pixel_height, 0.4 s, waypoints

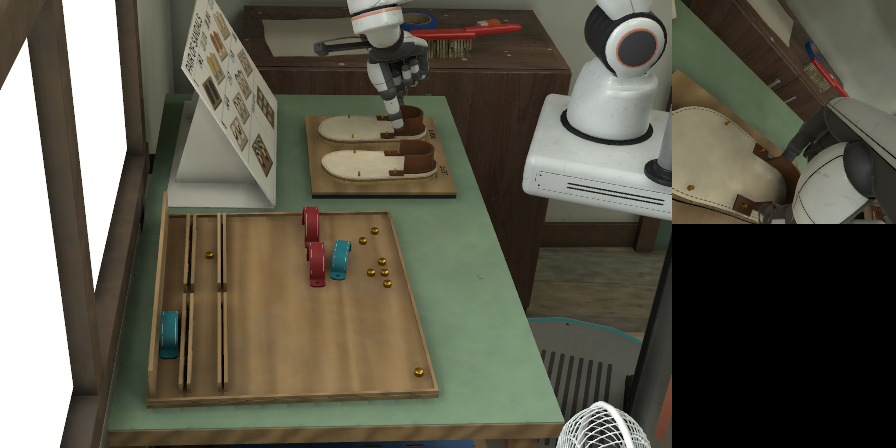R 157 861 1756, 29 96 -3, 9 0 100, 37, tips 21 27 177, 21 107 178, 9 64 89, -14 60 80, -31 60 72. Base. Camera 923, 2 54 84, 100 -4 0

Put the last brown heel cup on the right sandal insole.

R397111063500500500505t500497500i500503500m500500500r500500500l501500500
